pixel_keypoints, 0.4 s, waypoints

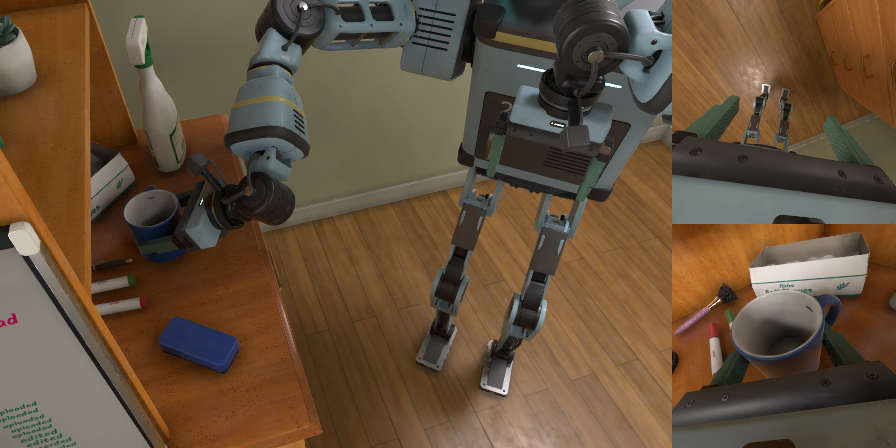R -294 2 879, -90 19 38, 13 -73 67, 85. L 276 -63 730, 0 68 73, -91 -30 28, 110. Camera 706, -1 -68 -73

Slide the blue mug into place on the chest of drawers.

R383476497314528503332470490 L725320501
